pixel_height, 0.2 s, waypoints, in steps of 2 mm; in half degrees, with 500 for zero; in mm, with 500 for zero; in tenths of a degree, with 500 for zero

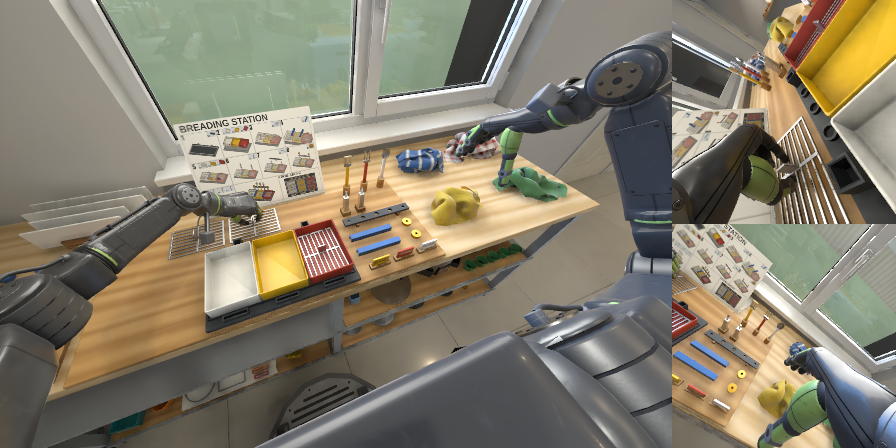R 311 276 412, 0 100 0, -35 0 94, 96, tips 15 -12 123, 21 106 124, 4 106 125, -13 107 122, -28 104 102. L -271 533 487, -7 94 34, -90 9 -43, 10, tips 15 -29 124, 15 -64 126, 7 -44 74, -10 -41 66, -21 -39 59. Base. Camera 1370, 0 75 66, 100 0 0

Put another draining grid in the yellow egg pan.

R480164547 L251219418500500500494t500496500i501506500m499500500r500500500l500500500 B500500500
